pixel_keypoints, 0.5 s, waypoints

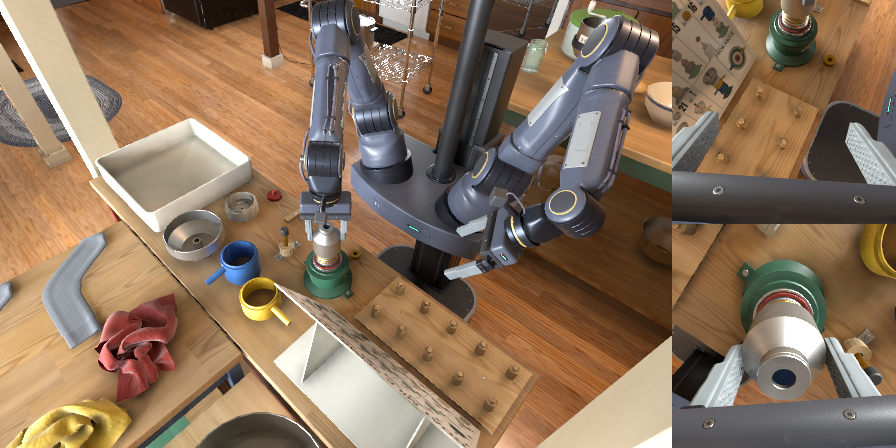R -22 25 968, 0 69 73, -100 0 0, 67. L 245 54 809, -62 33 72, 39 -67 64, 110. Base. Camera 1670, 0 -69 -72

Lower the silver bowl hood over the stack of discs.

R489478532510530529470530529 L676511499626506499614576499 B500501500
